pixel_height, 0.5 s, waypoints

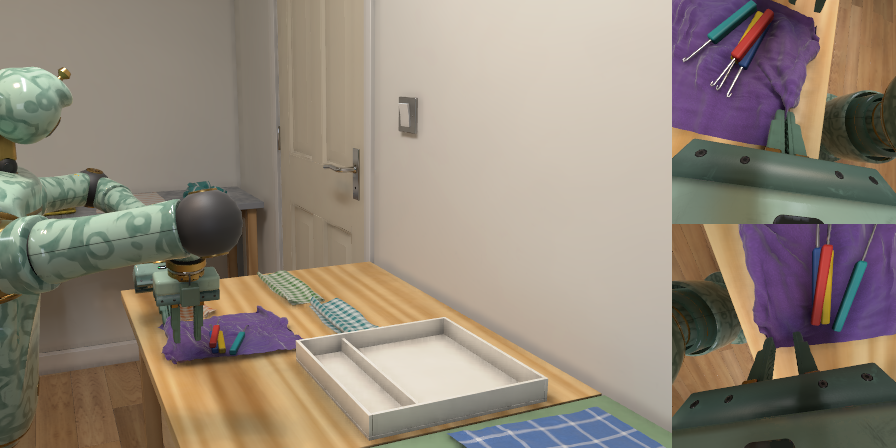R -276 470 1226, -6 99 13, 93 1 37, 26. L -346 497 1382, 24 79 -56, -92 -1 -40, 2. Base. Camera 521, 0 21 98, 100 1 0

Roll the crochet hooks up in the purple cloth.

R204320060489521497500 L168319024500500500502 B500500500
